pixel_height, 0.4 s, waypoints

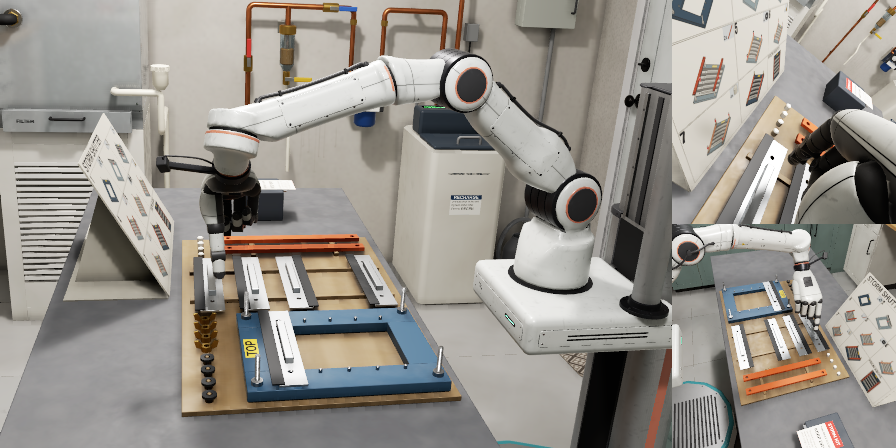R -192 552 1348, 1 100 -1, -17 1 98, 96, tips 22 -14 176, 22 145 177, 9 62 106, -14 57 94, -31 56 84. Base. Camera 645, 2 34 94, 100 -5 0

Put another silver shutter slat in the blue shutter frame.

R211254078501500501500t500499500i500501500m499500500r500500500l500500500 B500500500
